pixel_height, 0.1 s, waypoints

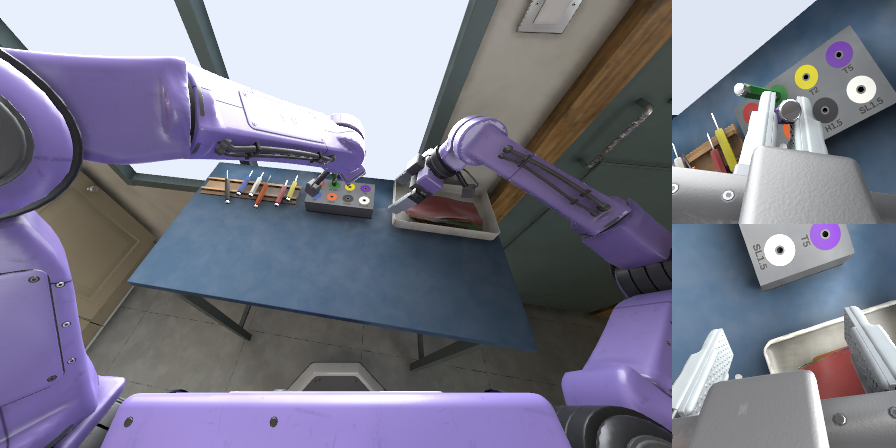R 163 409 420, -44 87 23, 32 -9 94, 93. L 26 364 463, 9 75 66, 57 51 -65, 15. Base. Head 0 52. Camera 518, 0 79 62, 100 0 0

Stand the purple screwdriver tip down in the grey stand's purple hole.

R398193109 L357164154495477480485 B500500500 E499501
